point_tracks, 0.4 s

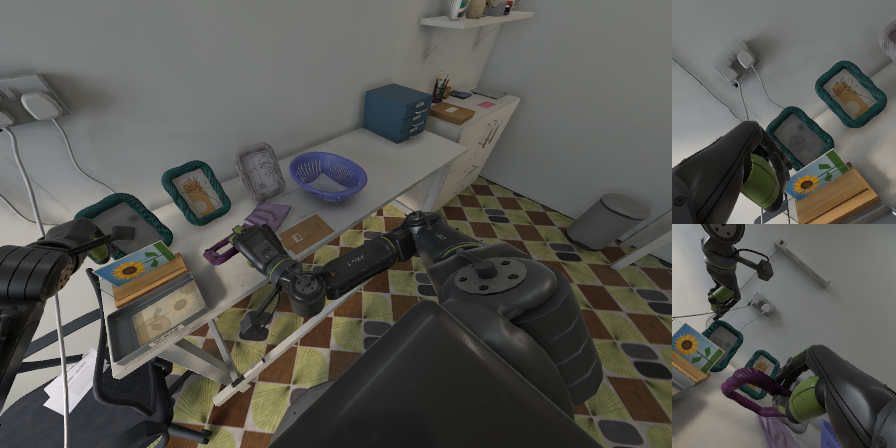R -221 51 527, -57 1 82, -46 -83 -31, 12, tips 15 32 124, 24 58 125, 6 59 125, -10 43 56, -22 41 51. L -498 55 495, -23 41 88, 58 79 -22, 0, tips 21 -44 80, 17 -47 124, 6 -44 74, -10 -41 66, -22 -38 60. Base. Camera 576, 0 -68 -73
0: (255.1, 248.9, 0.428)
1: (245.1, 250.0, 0.532)
2: (237.1, 239.2, 0.522)
3: (0.015, 0.032, 0.124)
4: (0.024, 0.058, 0.125)
5: (0.006, 0.059, 0.125)
6: (-0.010, 0.043, 0.056)
7: (-0.022, 0.041, 0.051)
10: (63.6, 226.5, 0.389)
11: (111.0, 251.6, 0.493)
12: (107.7, 244.3, 0.497)
13: (0.021, -0.044, 0.080)
14: (0.017, -0.047, 0.124)
15: (0.006, -0.044, 0.074)
16: (-0.010, -0.041, 0.066)
17: (-0.022, -0.038, 0.060)
base: (0.000, 0.000, 0.000)

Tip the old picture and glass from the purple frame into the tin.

0: (276.3, 298.6, 0.486)
1: (255.9, 271.9, 0.572)
2: (252.7, 266.7, 0.559)
3: (0.019, 0.061, 0.112)
4: (0.021, 0.044, 0.120)
5: (0.006, 0.047, 0.120)
6: (-0.011, 0.044, 0.055)
10: (65.0, 226.4, 0.391)
11: (111.4, 251.9, 0.494)
12: (107.9, 244.4, 0.498)
13: (0.022, -0.045, 0.081)
14: (0.017, -0.048, 0.124)
